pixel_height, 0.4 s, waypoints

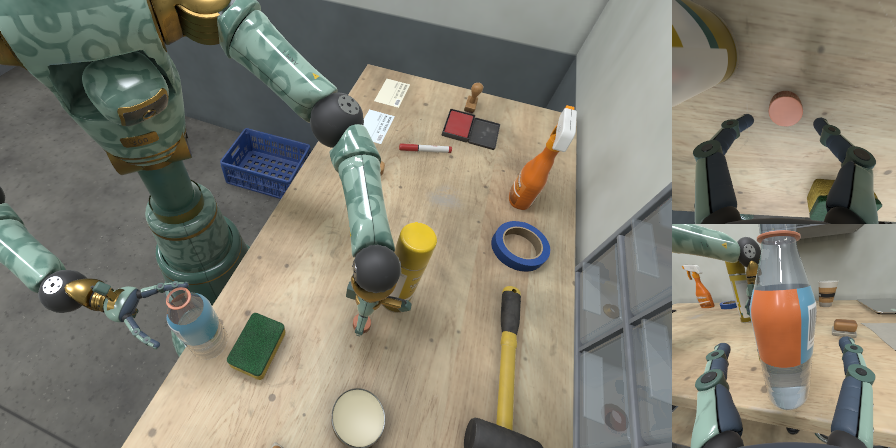R -240 555 226, 98 2 -19, -19 0 -98, 83, tips 0 -50 96, 0 49 97. L 72 625 255, -1 100 0, -31 0 -95, 48, tips 0 29 96, 0 -29 97. Camera 662, 3 81 59, 100 -4 0

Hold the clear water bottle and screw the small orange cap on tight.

R198318107500500500497t500505501i500494502 L362320015500500500501t500500500i500500500
